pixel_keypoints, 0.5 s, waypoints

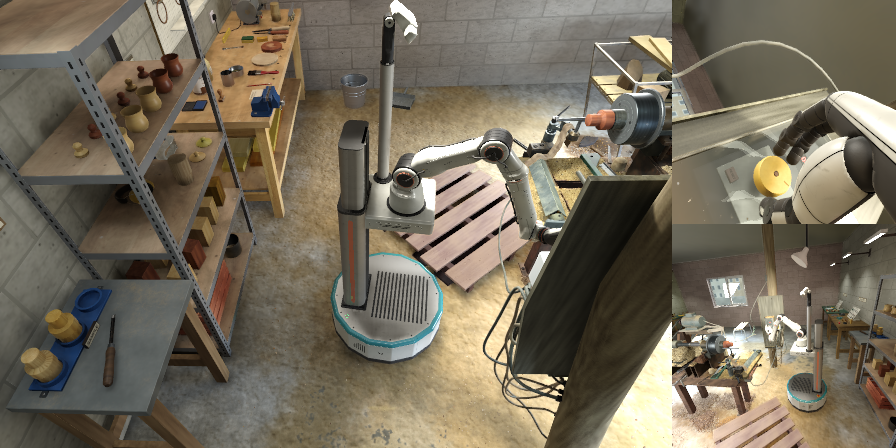R 850 143 1381, -4 73 -68, 52 -57 -64, 56, tips 21 28 177, 34 105 178, 9 105 177, -14 57 94, -30 55 85. Base. Camera 1387, -5 -69 -72

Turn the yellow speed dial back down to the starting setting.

R737522500742573505759550495t500500500i500499501r500501500l500500499 B500501500
